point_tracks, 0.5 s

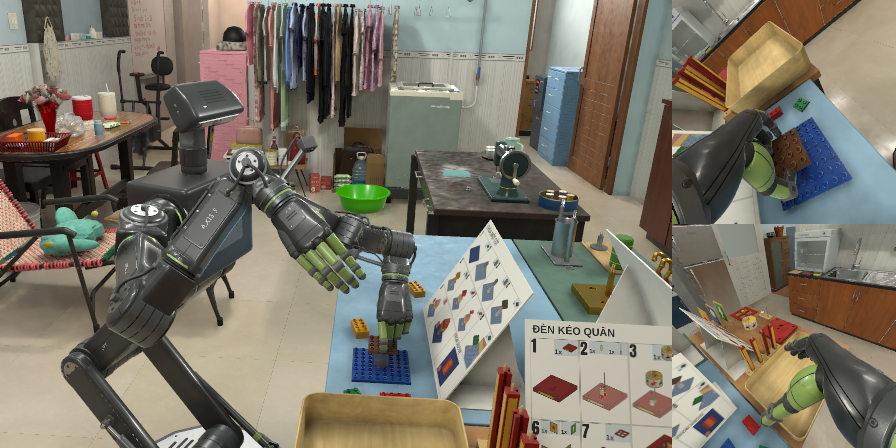R 15 64 986, 60 67 44, 30 32 -90, 96, tips 15 -12 123, 21 106 124, 4 106 125, -13 107 122, -28 104 102. L 102 265 1303, -8 93 35, 6 -35 93, 36, tips 14 -12 112, 15 -81 112, 6 -45 63, -10 -43 56, -22 -42 51. Base. Camera 739, 3 -94 -33
0: (299.4, 212.4, 0.933)
1: (333.7, 248.7, 1.038)
2: (355.8, 275.0, 0.934)
3: (0.015, -0.012, 0.123)
4: (0.021, 0.106, 0.124)
5: (0.004, 0.106, 0.125)
6: (-0.013, 0.107, 0.122)
7: (-0.028, 0.104, 0.102)
10: (387.3, 294.7, 1.261)
11: (381.0, 336.3, 1.329)
12: (381.4, 349.9, 1.277)
13: (0.014, -0.012, 0.112)
14: (0.015, -0.081, 0.112)
15: (0.006, -0.045, 0.063)
16: (-0.010, -0.043, 0.056)
17: (-0.022, -0.042, 0.051)
base: (0.000, 0.000, 0.000)

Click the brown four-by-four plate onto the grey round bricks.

0: (299.4, 212.3, 0.933)
1: (333.7, 248.6, 1.038)
2: (355.8, 274.9, 0.934)
10: (387.3, 298.0, 1.263)
11: (380.8, 341.0, 1.325)
12: (381.4, 351.1, 1.287)
13: (0.015, -0.030, 0.108)
14: (0.017, -0.063, 0.107)
16: (-0.011, -0.043, 0.056)
